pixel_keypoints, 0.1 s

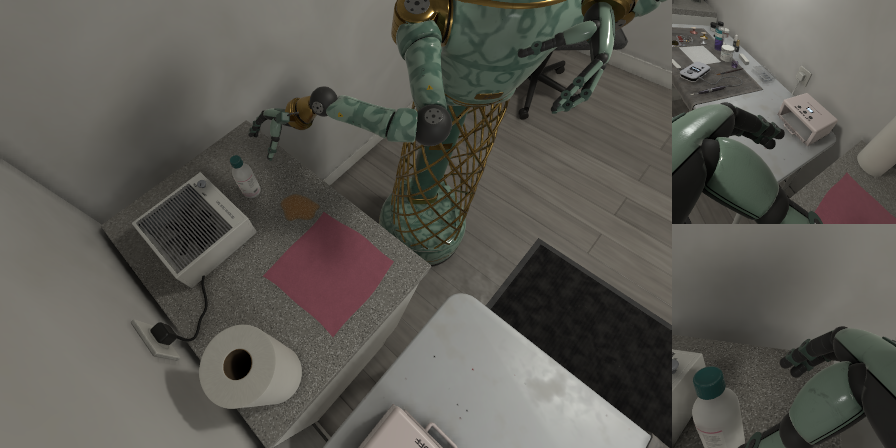R -174 -188 769, -50 69 52, -56 -72 42, 74, tips 13 -4 105, 18 82 106, 3 83 105. L 306 -218 487, -81 44 39, -37 -90 25, 81, tips 13 10 103, 18 -89 104, 3 -89 105. Camera 727, -7 -46 -88

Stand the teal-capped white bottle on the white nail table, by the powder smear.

R441324516428406517412372513t500504500i500497499m500495500 L797199500686242500722321500
